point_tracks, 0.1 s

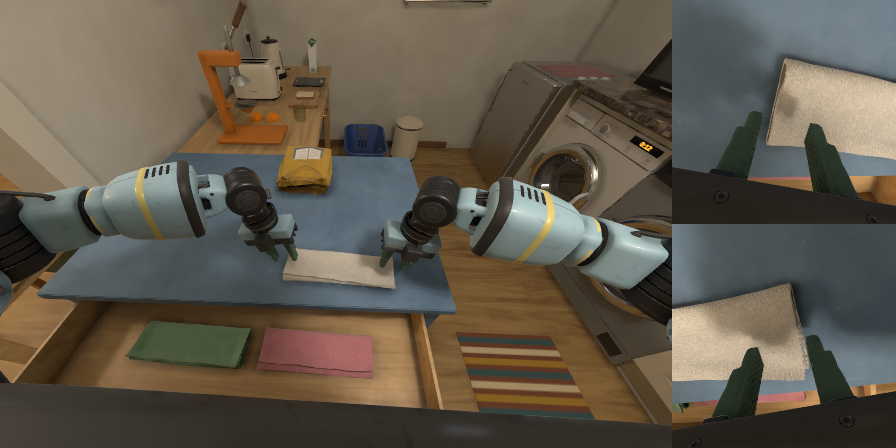R 138 96 556, -18 65 74, 98 19 7, 40. L -128 78 574, 19 67 72, 98 -6 -20, 40. Base. Head 3 48. Camera 1332, 0 -67 -74
0: (413.7, 231.7, 0.467)
1: (380.3, 260.3, 0.554)
2: (404.0, 264.8, 0.558)
10: (263.4, 222.1, 0.487)
11: (294.8, 253.9, 0.568)
12: (272.5, 254.7, 0.580)
base: (0.000, 0.000, 0.000)
head: (0.052, 0.838)

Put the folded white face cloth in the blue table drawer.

0: (409.9, 236.1, 0.477)
1: (377.6, 263.3, 0.564)
2: (400.9, 267.7, 0.569)
10: (267.1, 226.4, 0.498)
11: (297.4, 256.8, 0.579)
12: (275.5, 257.6, 0.591)
